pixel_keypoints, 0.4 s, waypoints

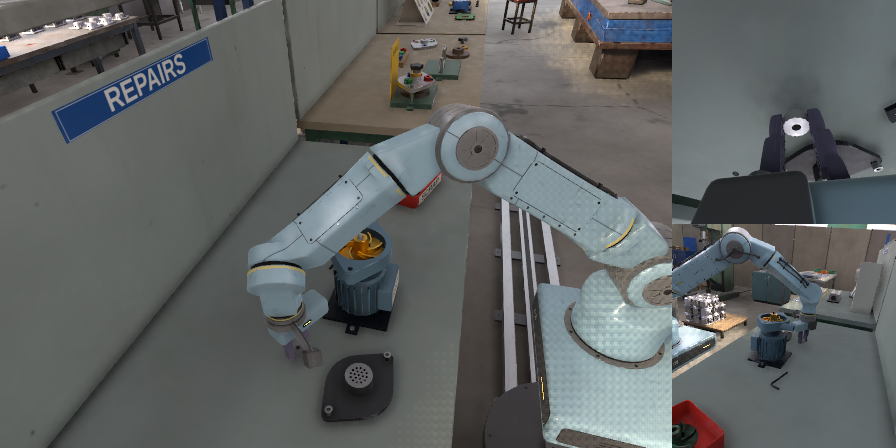R -78 225 730, 6 80 59, 72 -45 54, 22. Camera 648, -6 -79 -61

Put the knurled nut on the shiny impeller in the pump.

R446592458449676464459656463
